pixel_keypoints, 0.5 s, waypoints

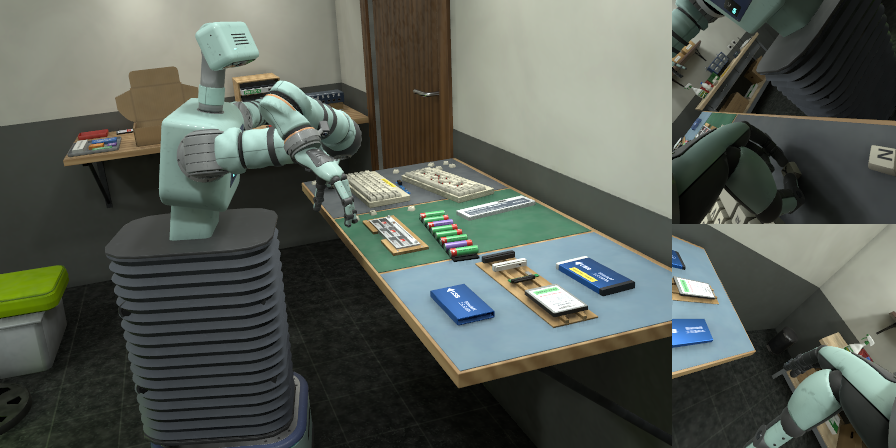R -4 -20 1097, 9 93 35, 60 23 -77, 81, tips 13 -10 103, 18 89 104, 3 90 105. L -12 -115 2012, 9 93 35, 24 -36 90, 5, tips 15 -26 90, 15 -49 92, 6 -37 58. Base. Camera 1413, -9 -93 -35

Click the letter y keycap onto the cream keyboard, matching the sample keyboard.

R490380500t500500500 L491380497495435495494436499t500496498i501504498m500500497 B500500500
